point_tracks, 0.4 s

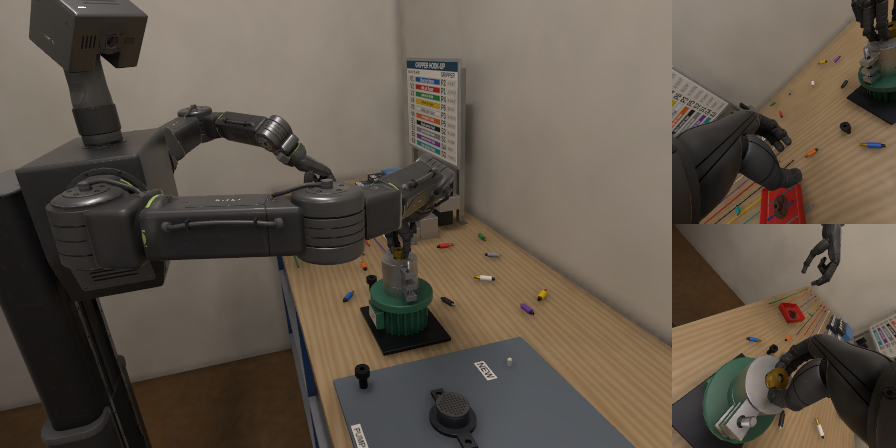R 136 56 943, 10 93 35, -37 -30 88, 24, tips 13 22 104, 20 59 106, 5 57 106, -9 33 55, -18 33 50. L -38 -68 1159, 9 92 37, -97 17 -17, 32, tips 12 -17 104, 20 -61 105, 5 -62 105, -8 -34 56, -18 -33 50. Base. Camera 604, -9 -92 -37
0: (396.9, 195.4, 0.901)
1: (405.0, 253.3, 0.924)
2: (394.7, 246.1, 0.963)
3: (0.013, 0.022, 0.104)
4: (0.020, 0.059, 0.106)
5: (0.005, 0.057, 0.106)
6: (-0.009, 0.033, 0.055)
7: (-0.018, 0.033, 0.050)
10: (315.3, 151.1, 1.114)
11: (310.5, 198.3, 1.154)
12: (330.0, 195.2, 1.163)
13: (0.012, -0.017, 0.104)
14: (0.020, -0.061, 0.105)
15: (0.005, -0.062, 0.105)
16: (-0.008, -0.034, 0.056)
17: (-0.018, -0.033, 0.050)
base: (0.000, 0.000, 0.000)

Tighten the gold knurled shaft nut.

0: (396.1, 195.6, 0.900)
1: (400.2, 252.1, 0.932)
2: (397.5, 247.1, 0.956)
3: (0.015, 0.045, 0.096)
4: (0.019, 0.046, 0.102)
5: (0.004, 0.049, 0.102)
6: (-0.009, 0.033, 0.052)
7: (-0.017, 0.033, 0.047)
10: (315.0, 151.0, 1.115)
11: (310.2, 198.3, 1.155)
12: (329.8, 195.1, 1.164)
13: (0.013, -0.017, 0.104)
17: (-0.018, -0.033, 0.049)
